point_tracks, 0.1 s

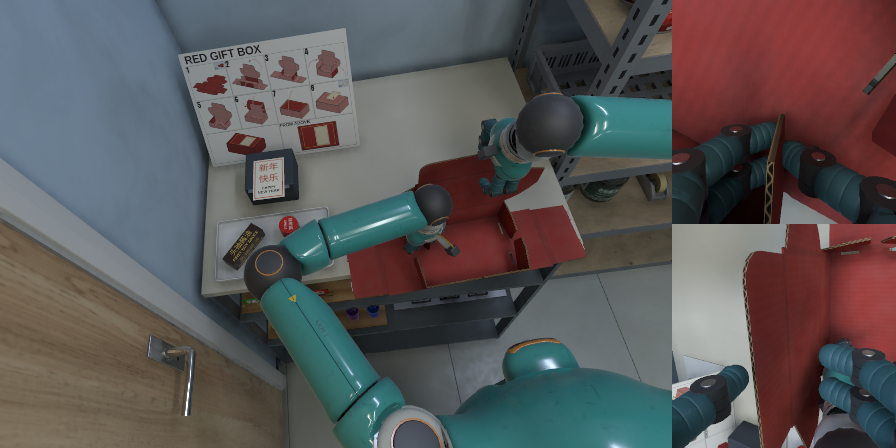R 260 -104 749, 4 5 100, 18 98 -6, 43, tips 0 -31 145, 12 30 147, -12 30 146. L 194 41 991, 11 32 94, -77 63 -12, 0, tips 0 5 143, 12 -9 146, -12 -9 146. Base. Camera 929, -12 -47 -87
0: (512.4, 146.5, 0.630)
1: (483.2, 144.4, 0.751)
2: (490.7, 180.5, 0.748)
3: (0.000, -0.031, 0.145)
4: (0.012, 0.030, 0.147)
5: (-0.012, 0.030, 0.146)
10: (425.2, 224.4, 0.878)
11: (417.5, 243.8, 0.990)
12: (424.1, 238.2, 0.992)
13: (0.000, 0.005, 0.143)
14: (0.012, -0.009, 0.146)
15: (-0.012, -0.009, 0.146)
base: (0.000, 0.000, 0.000)

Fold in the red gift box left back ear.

0: (510.1, 144.4, 0.636)
1: (481.5, 142.6, 0.757)
2: (488.9, 178.4, 0.753)
4: (0.012, 0.030, 0.146)
10: (424.1, 226.2, 0.889)
11: (416.2, 245.9, 1.000)
12: (422.8, 240.4, 1.003)
13: (0.000, -0.009, 0.137)
14: (0.012, 0.005, 0.140)
15: (-0.012, 0.004, 0.140)
